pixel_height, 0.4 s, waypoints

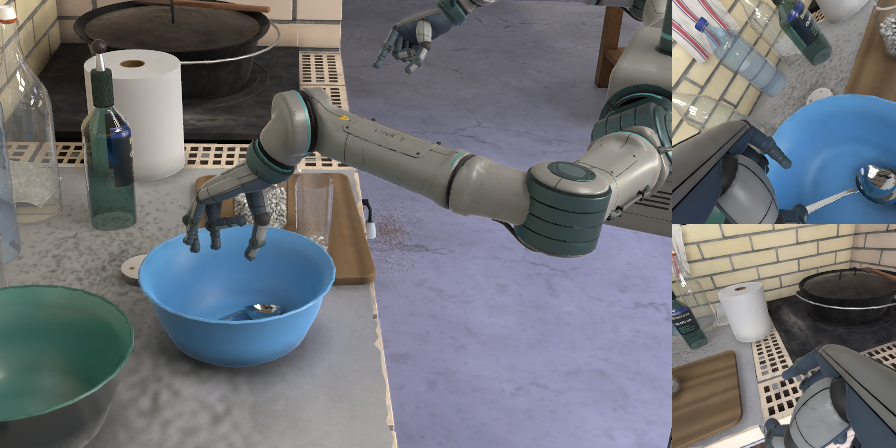R 142 593 1835, -28 73 -62, -85 12 52, 19, tips 15 28 122, 21 95 122, 5 29 74, -8 26 66, -19 29 67. L -125 638 1172, -4 99 -14, 91 -2 -42, 19, tips 15 -17 121, 21 -74 123, 6 -29 74, -12 -86 120, -28 -88 105. Camera 792, 1 46 89, 100 -3 0

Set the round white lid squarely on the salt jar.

R399065199500500500574t499451496i500529485m499554542r496538546l496519528 L229245153500500500501t500501500i500500500m500500500r500500501l500500500
